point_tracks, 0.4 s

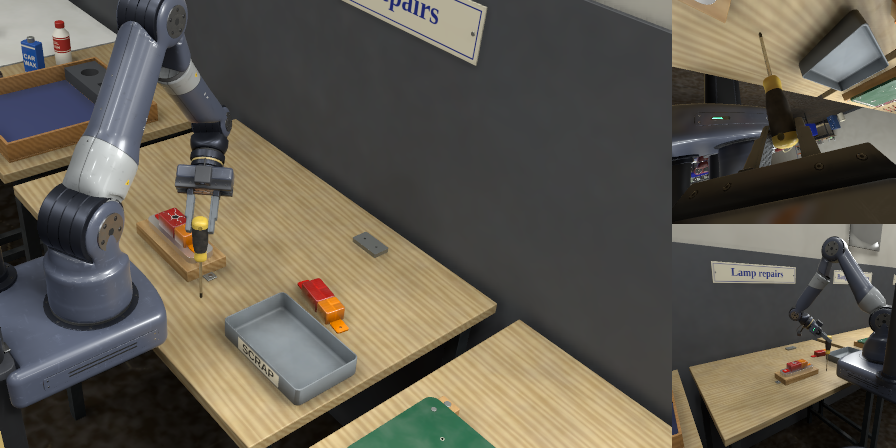R -268 5 1615, -6 96 -28, 100 7 3, 33. Base. Camera 1136, 8 -82 -57
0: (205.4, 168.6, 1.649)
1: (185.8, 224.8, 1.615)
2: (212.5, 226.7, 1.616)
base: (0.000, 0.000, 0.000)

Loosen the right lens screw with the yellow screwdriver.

0: (204.4, 170.7, 1.641)
1: (186.9, 228.7, 1.619)
2: (210.4, 230.4, 1.620)
